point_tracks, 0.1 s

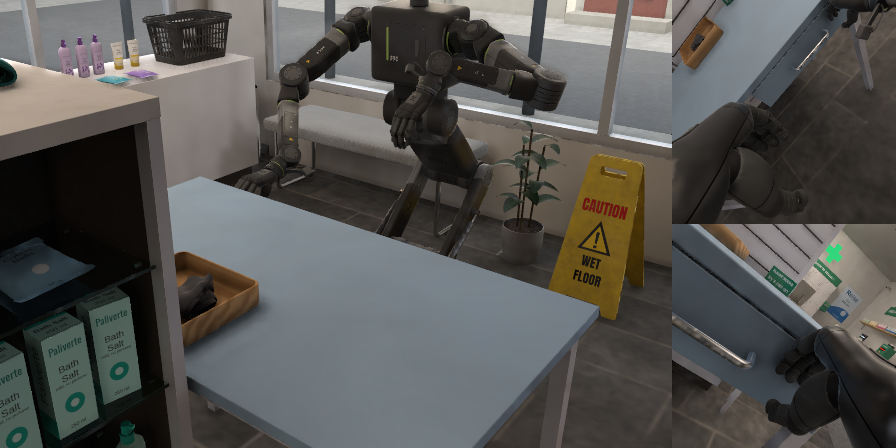R -253 -41 2110, -35 93 -9, -48 -26 -84, 29, tips 15 24 124, 21 69 125, 4 66 124, -13 70 121, -28 72 109. L 203 -239 2046, 7 89 46, 81 -32 50, 61, tips 15 -9 124, 21 -84 126, 4 -85 125, -13 -85 122, -28 -87 109. Base. Camera 1557, 0 -91 -41
0: (263.0, 170.9, 2.121)
1: (253.0, 211.3, 2.131)
2: (243.4, 206.7, 2.090)
3: (0.015, 0.024, 0.124)
4: (0.021, 0.069, 0.125)
5: (0.004, 0.066, 0.124)
6: (-0.013, 0.070, 0.121)
7: (-0.028, 0.072, 0.109)
10: (406.0, 97.5, 1.992)
11: (417.7, 134.9, 2.066)
12: (396.0, 142.3, 2.027)
13: (0.015, -0.009, 0.124)
14: (0.021, -0.084, 0.126)
15: (0.004, -0.085, 0.125)
16: (-0.013, -0.085, 0.122)
17: (-0.028, -0.087, 0.109)
base: (0.000, 0.000, 0.000)

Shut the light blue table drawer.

0: (262.8, 171.1, 2.121)
1: (253.4, 211.8, 2.133)
2: (243.1, 207.0, 2.089)
5: (0.004, 0.075, 0.127)
10: (405.8, 97.7, 1.991)
11: (417.5, 135.0, 2.066)
12: (395.8, 142.4, 2.026)
16: (-0.013, -0.085, 0.121)
